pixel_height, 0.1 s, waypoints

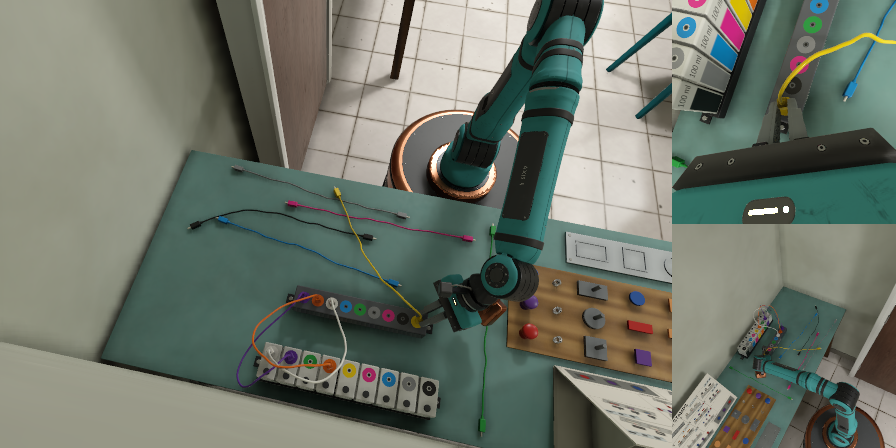R 217 929 196, -59 79 -18, -29 0 96, 12. Camera 1002, 2 91 42, 100 -2 0

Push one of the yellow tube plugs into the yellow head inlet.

R422318060500500499488
